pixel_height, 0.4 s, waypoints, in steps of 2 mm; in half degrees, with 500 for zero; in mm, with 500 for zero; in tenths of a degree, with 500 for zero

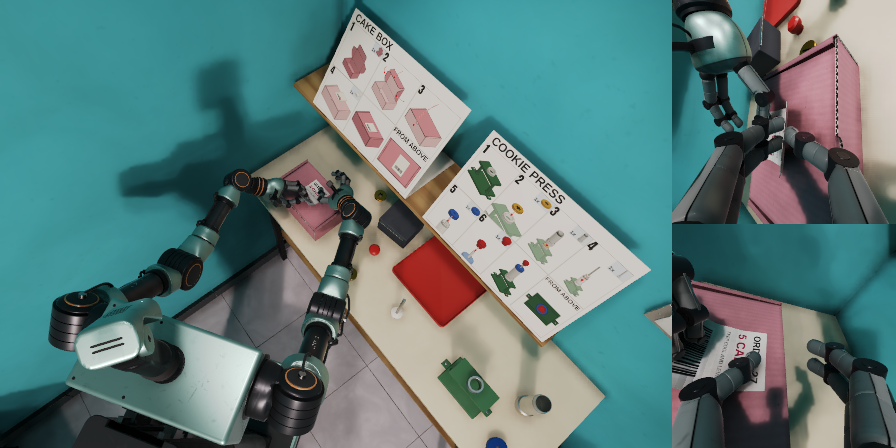R 1 1310 759, -35 53 77, 73 -36 58, 50, tips 0 -34 146, 12 33 147, -12 33 147. L -85 1311 705, 83 56 8, -48 76 -43, 0, tips 0 7 144, 12 -6 146, -12 -6 146. Base. Camera 2238, 2 91 42, 100 -2 0

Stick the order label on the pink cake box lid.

R328183463500500500499t500500500i500500500m500500500 L302196464t500494497i500505498m500506497 B500500500
